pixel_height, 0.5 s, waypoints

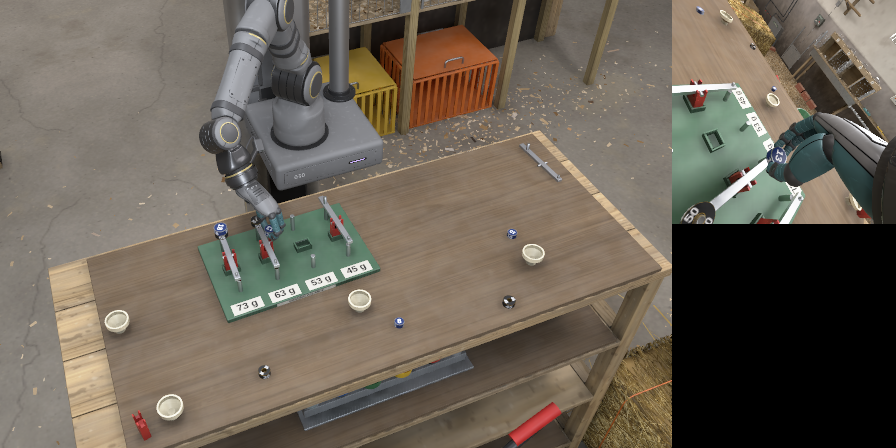R -140 1025 989, 1 100 3, 68 1 -74, 17, tips 13 24 104, 20 55 105, 5 54 104. Base. Camera 1160, 0 72 70, 100 1 0

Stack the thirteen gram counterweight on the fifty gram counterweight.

R254209115502475499485t501509497i499495498m500497499 B500500500
